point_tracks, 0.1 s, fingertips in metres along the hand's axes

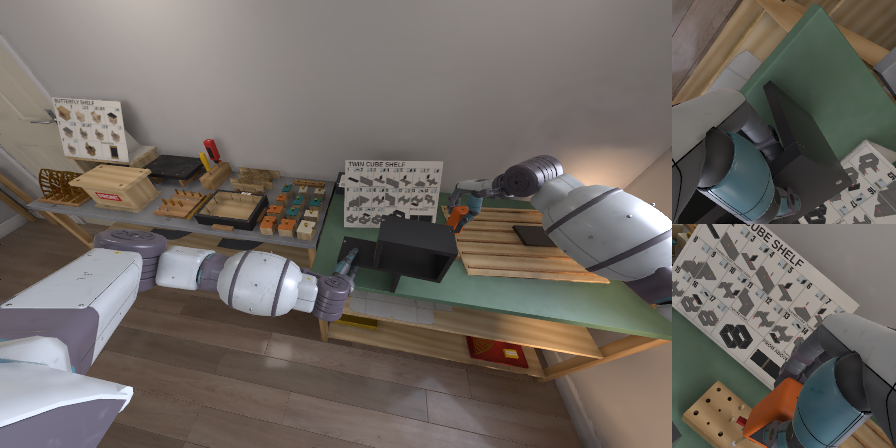R 417 -32 761, -1 71 70, -17 -69 70, 35, tips 22 28 153, 31 83 155, 6 84 154. L 60 115 781, 43 -64 64, 0 -71 -71, 10, tips 20 -37 155, 29 -67 153, 6 -67 154. Base. Camera 755, 0 -71 -71
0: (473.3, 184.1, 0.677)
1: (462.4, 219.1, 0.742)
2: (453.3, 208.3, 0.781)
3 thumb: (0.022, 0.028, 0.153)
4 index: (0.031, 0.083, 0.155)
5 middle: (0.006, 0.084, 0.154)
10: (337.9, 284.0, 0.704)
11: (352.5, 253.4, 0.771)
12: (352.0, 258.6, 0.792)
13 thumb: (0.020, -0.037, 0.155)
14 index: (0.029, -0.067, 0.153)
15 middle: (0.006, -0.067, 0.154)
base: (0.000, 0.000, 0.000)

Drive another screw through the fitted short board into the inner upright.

0: (472.6, 185.1, 0.680)
1: (460.6, 218.4, 0.750)
2: (454.0, 210.6, 0.778)
3 thumb: (0.027, 0.069, 0.139)
4 index: (0.029, 0.055, 0.144)
5 middle: (0.006, 0.070, 0.149)
10: (337.8, 284.1, 0.704)
11: (352.3, 254.3, 0.774)
12: (352.0, 257.8, 0.788)
13 thumb: (0.021, -0.056, 0.150)
14 index: (0.029, -0.058, 0.150)
15 middle: (0.006, -0.061, 0.151)
